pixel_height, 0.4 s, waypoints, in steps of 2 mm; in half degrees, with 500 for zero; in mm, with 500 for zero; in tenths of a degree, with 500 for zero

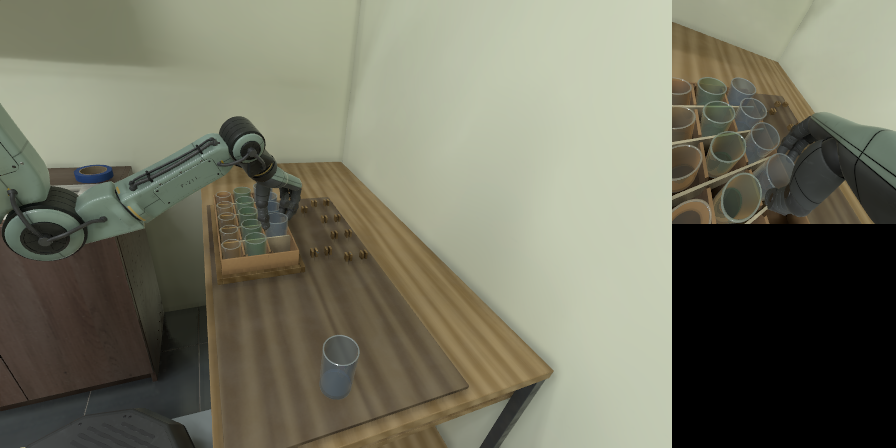R -111 424 738, 0 100 0, 54 0 84, 53, tips 20 19 149, 31 91 150, 8 91 150, -13 51 67. Base. Camera 1331, 5 50 86, 99 -10 0

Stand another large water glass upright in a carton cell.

R275216454500502500505t500497500i500503500m500503500r500499501 B501500500
